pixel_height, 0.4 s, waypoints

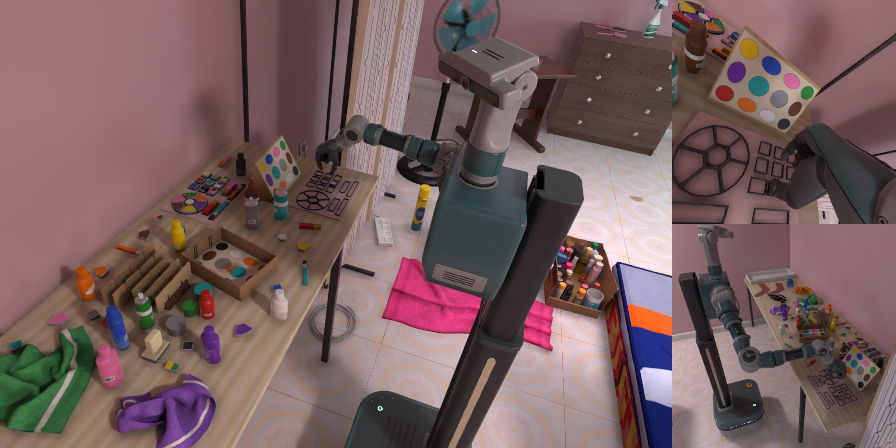R 45 894 1463, 6 100 6, -81 1 59, 17, tips 15 24 124, 15 69 125, 6 44 74, -10 40 66, -21 39 59. Base. Camera 988, 5 61 79, 100 -9 0

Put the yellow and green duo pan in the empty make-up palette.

R309161161505559496501t500500500i500500500m500500500r500501499l501500499 B500500500
